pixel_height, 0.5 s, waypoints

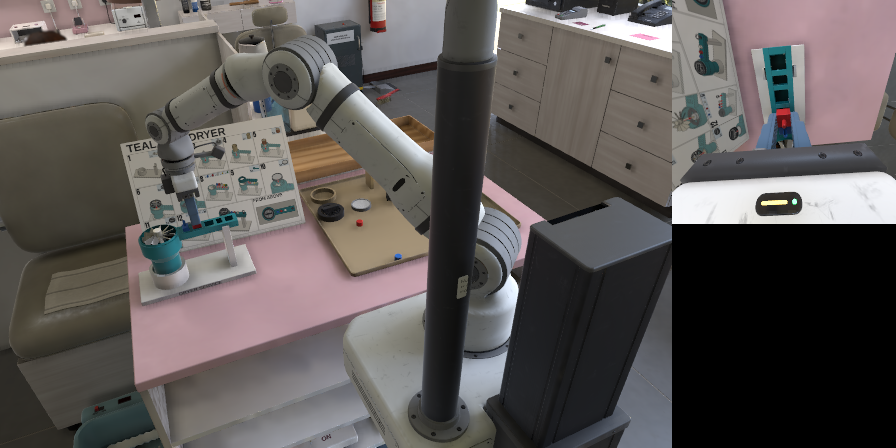R -365 607 960, 3 100 -3, 36 -3 -93, 19. Base. Camera 771, -4 56 83, 100 6 0

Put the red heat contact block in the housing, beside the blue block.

R194220151500500500481
